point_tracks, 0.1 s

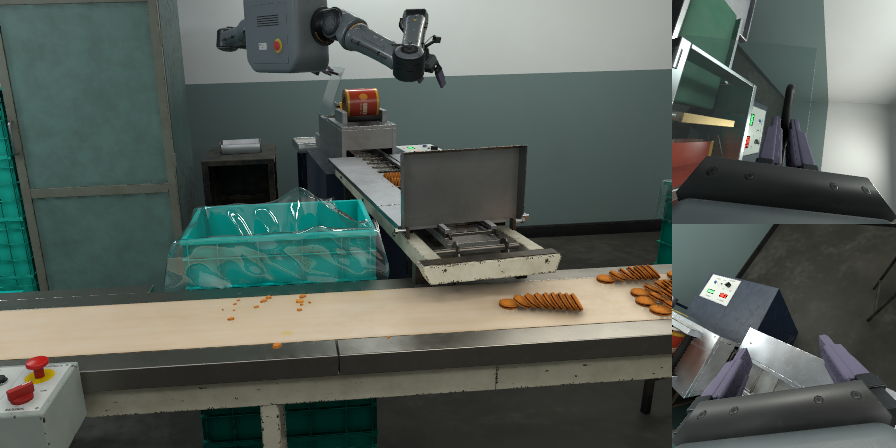R 364 -546 2212, 42 54 73, 70 32 -63, 94. L -33 -775 2944, 66 19 73, 45 -88 -18, 12. Base. Camera 1472, -3 -96 -29
0: (420.7, 56.5, 2.124)
1: (418.4, 77.6, 2.249)
2: (442.6, 82.5, 2.176)
10: (312.3, 61.3, 2.857)
11: (329.8, 67.6, 2.942)
12: (327.1, 73.4, 2.947)
base: (0.000, 0.000, 0.000)

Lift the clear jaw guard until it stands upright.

0: (420.6, 56.5, 2.125)
1: (418.4, 77.7, 2.249)
2: (442.5, 82.5, 2.177)
10: (303.9, 62.2, 2.852)
11: (321.5, 68.2, 2.937)
12: (320.0, 72.0, 2.941)
